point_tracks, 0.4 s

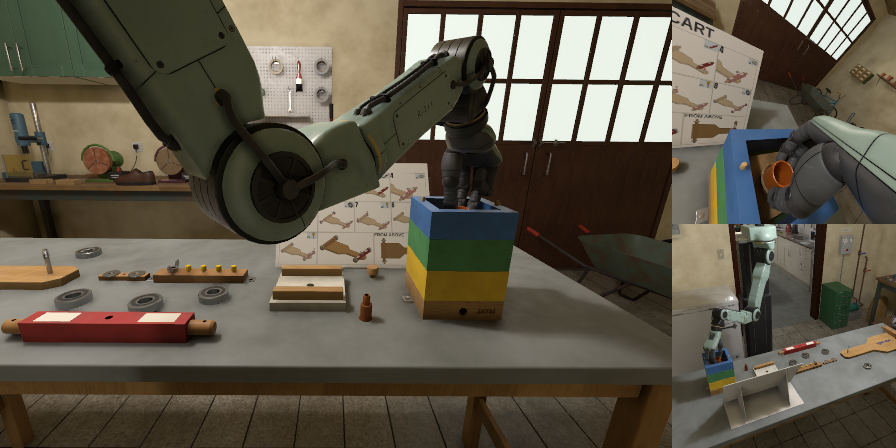R 239 -28 592, -3 96 27, 70 -18 69, 37, tips 20 28 149, 31 85 150, 8 84 149, -14 52 67. Camera 325, 1 -96 -26
0: (466.5, 145.0, 0.560)
1: (451.2, 210.6, 0.573)
2: (463.6, 206.4, 0.612)
3: (0.020, 0.028, 0.149)
4: (0.031, 0.085, 0.150)
5: (0.008, 0.084, 0.149)
6: (-0.014, 0.052, 0.067)

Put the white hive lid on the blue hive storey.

0: (466.7, 144.0, 0.559)
1: (450.7, 209.9, 0.570)
2: (464.3, 205.3, 0.613)
3: (0.020, 0.026, 0.149)
4: (0.031, 0.087, 0.150)
5: (0.008, 0.087, 0.149)
6: (-0.014, 0.050, 0.073)
